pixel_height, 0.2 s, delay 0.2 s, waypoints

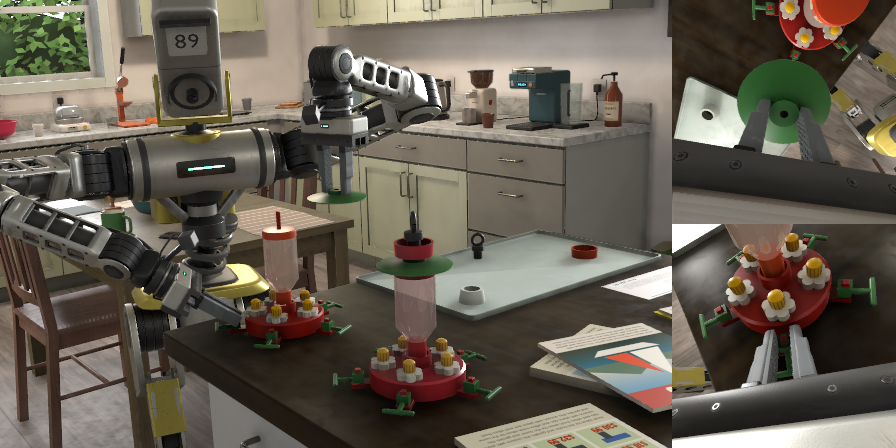R -195 454 1336, 81 57 12, 14 0 -99, 15. L -11 255 1420, 0 100 0, -78 0 62, 31. Base. Camera 486, -1 22 98, 100 5 0

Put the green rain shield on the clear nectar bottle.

R232315032500500500486 L289182251499490500494 B499500500
